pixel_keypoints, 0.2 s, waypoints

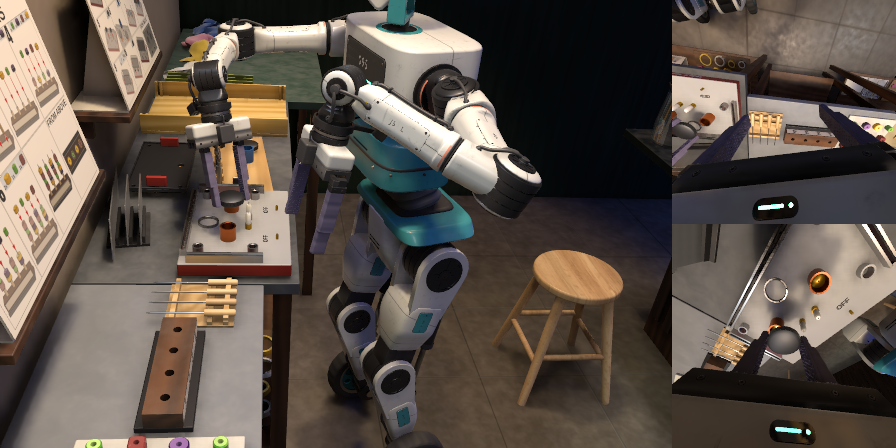R -227 -56 1412, 13 96 24, 83 -24 51, 57. L -55 4 1154, -26 87 42, 36 49 -79, 128. Base. Camera 806, 7 -86 -51

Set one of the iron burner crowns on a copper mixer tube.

R383395492378484493406473490 L485410500 B500500500
